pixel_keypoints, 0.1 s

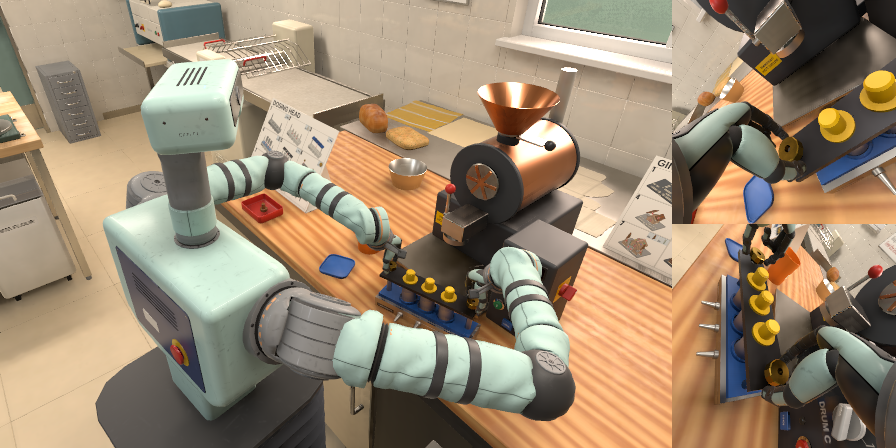R 315 179 1040, 2 83 56, -17 -55 82, 21, tips 12 16 104, 13 63 105, 6 37 61. L 139 104 1152, 2 83 56, -49 49 -72, 21, tips 13 -17 104, 13 -63 105, 6 -36 60. Base. Camera 870, -1 -82 -57

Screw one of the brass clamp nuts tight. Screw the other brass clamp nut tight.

R644553499642621505629608495t501504500i500497500m500500501 L556502498553566500554553499t499497500i500504500m500500502 B500500500
